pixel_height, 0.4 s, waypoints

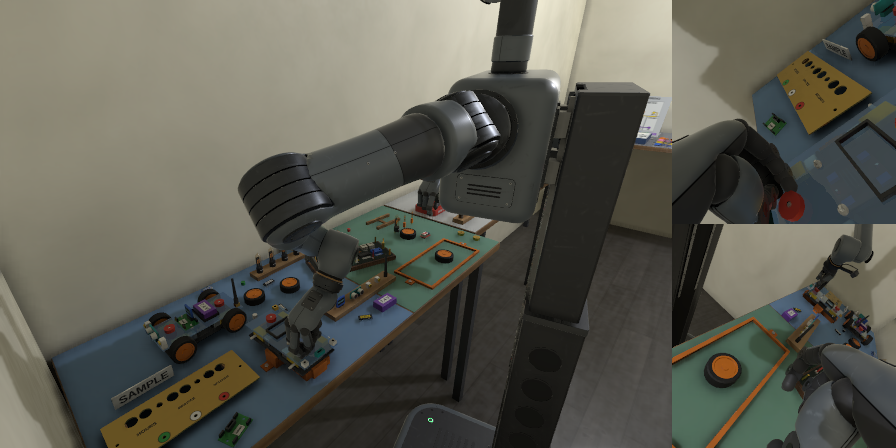R 313 509 1165, 0 100 0, -59 0 -81, 31, tips 17 14 109, 27 79 110, 6 44 75, -13 40 67. L -86 567 604, -1 100 1, 65 0 76, 0, tips 3 -55 113, 24 -51 121, 6 -58 122, -14 -43 57. Base. Camera 632, -1 42 91, 100 4 0

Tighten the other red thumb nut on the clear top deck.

R431211122500500500500t500500500i500500501m500500500r500500500 L307342066500502499501t519473483i498518491m500524488r500500500
